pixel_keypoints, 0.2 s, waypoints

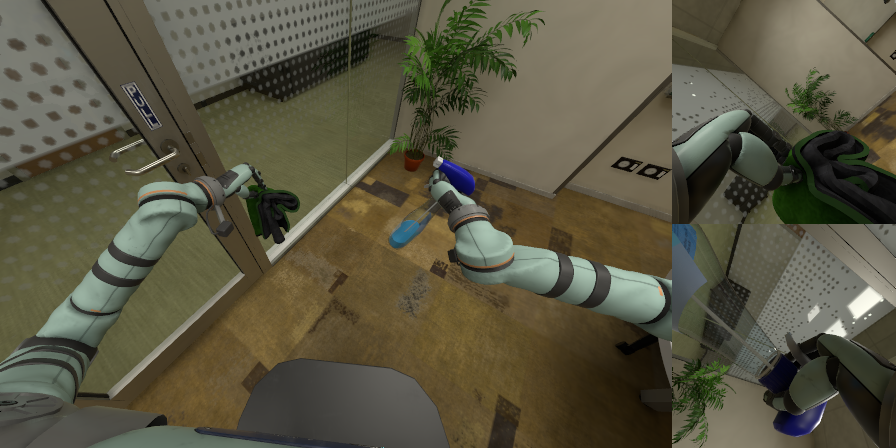R 255 -97 499, 53 -54 66, -77 -63 10, 23, tips 13 22 104, 18 61 105, 4 53 105. L -176 -87 535, 29 13 95, -41 91 0, 6, tips 9 -21 105, 17 -38 104, 3 -39 106. Base. Head 5 46. Camera 657, -2 -63 -78

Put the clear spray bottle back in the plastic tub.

R598471501615439502605427499t503508499i501496500m500499500 L386418506423449504426439504t506469488i498517491m502511494 B499493493 E495499
